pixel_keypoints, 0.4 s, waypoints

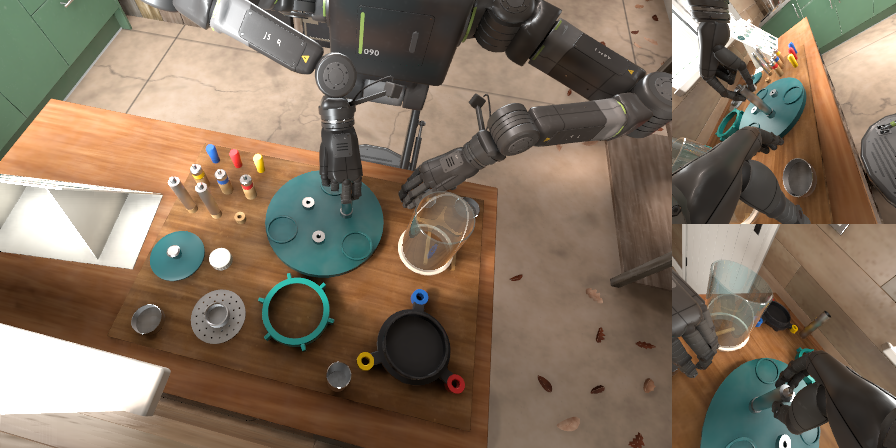R 24 -74 737, -1 45 89, 13 89 -44, 15, tips 16 33 123, 24 64 125, 5 62 124, -10 42 56, -22 42 51. L 209 -77 816, -1 45 89, 98 -17 10, 96, tips 15 12 123, 21 -106 124, 4 -106 125, -13 -107 122, -28 -104 102. Base. Camera 755, 1 -45 -89

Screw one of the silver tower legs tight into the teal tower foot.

R514390498514440492508450504t502522491i498488496m500490496r500500500l500500500 L605399500 B500500500
